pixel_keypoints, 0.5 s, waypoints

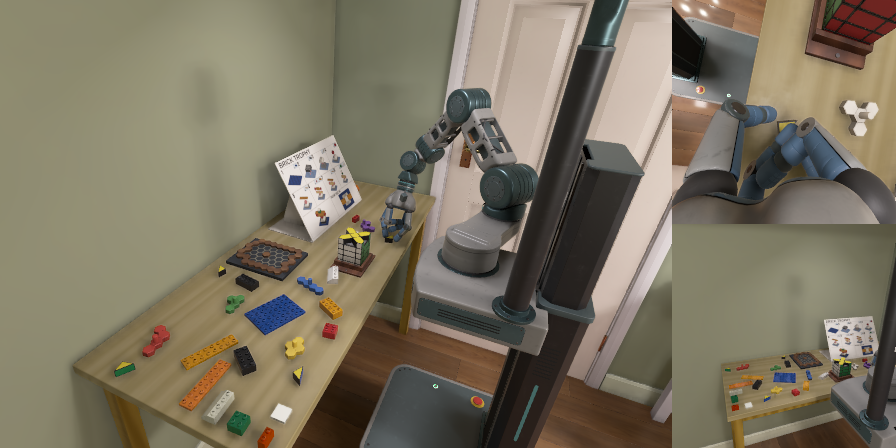R 194 39 1378, -27 96 7, -58 -22 78, 34, tips 0 -26 157, -23 0 97, 0 27 157, 14 0 131. Base. Camera 701, 4 -88 -47

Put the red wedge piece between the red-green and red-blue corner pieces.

R564467501559518505551513497t500508500i499500501m500493501r503500497 B500500500
